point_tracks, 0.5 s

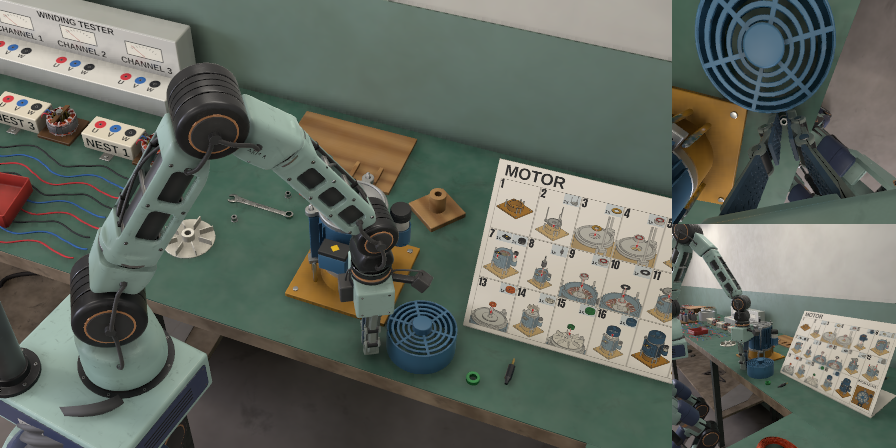R 58 196 1649, 2 68 73, 13 72 -68, 11. Camera 1358, -2 -69 -73
0: (369.8, 294.0, 1.561)
1: (367.7, 331.6, 1.659)
2: (370.6, 346.2, 1.638)

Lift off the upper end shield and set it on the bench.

0: (369.5, 294.9, 1.562)
1: (367.2, 330.1, 1.664)
2: (371.0, 349.1, 1.637)
